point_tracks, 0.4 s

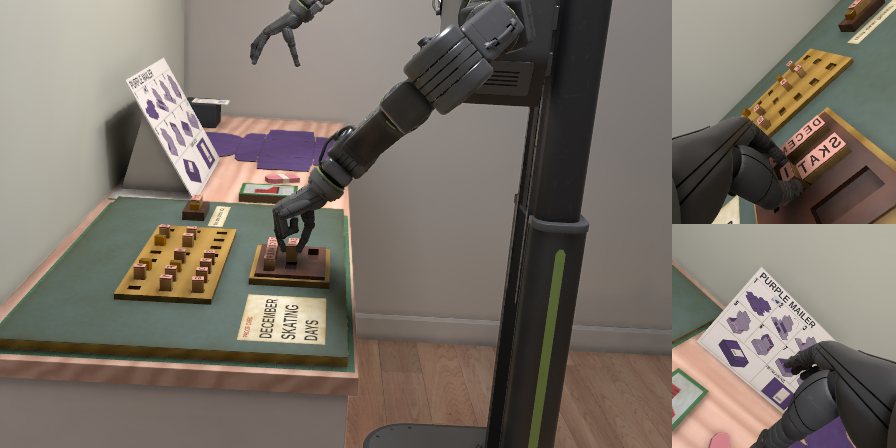R -140 -378 1984, -6 95 30, -100 -5 -2, 81, tips 13 -10 103, 18 89 104, 3 90 105, -11 90 102, -24 88 86. L -78 38 1471, -7 95 30, 100 6 2, 6, tips 13 -25 104, 13 -51 106, 6 -38 53, -8 -35 47, -18 -35 43. Base. Camera 1343, 6 -95 -30
0: (276.7, 7.4, 1.948)
1: (296.4, 61.7, 1.985)
2: (253.2, 59.2, 1.983)
3: (0.013, -0.010, 0.103)
4: (0.018, 0.089, 0.104)
5: (0.003, 0.090, 0.105)
6: (-0.011, 0.090, 0.102)
7: (-0.024, 0.088, 0.086)
10: (293.5, 177.9, 1.435)
11: (297.5, 245.7, 1.471)
12: (282.3, 244.7, 1.471)
13: (0.013, -0.025, 0.104)
14: (0.013, -0.051, 0.106)
15: (0.006, -0.038, 0.053)
16: (-0.008, -0.035, 0.047)
17: (-0.018, -0.035, 0.043)
base: (0.000, 0.000, 0.000)

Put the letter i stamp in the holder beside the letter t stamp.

0: (276.9, 7.3, 1.948)
1: (296.6, 61.6, 1.985)
2: (253.3, 59.1, 1.983)
10: (296.8, 183.2, 1.440)
11: (296.5, 250.5, 1.476)
12: (285.0, 249.4, 1.476)
13: (0.013, -0.037, 0.101)
14: (0.015, -0.038, 0.101)
15: (0.006, -0.038, 0.052)
16: (-0.009, -0.034, 0.048)
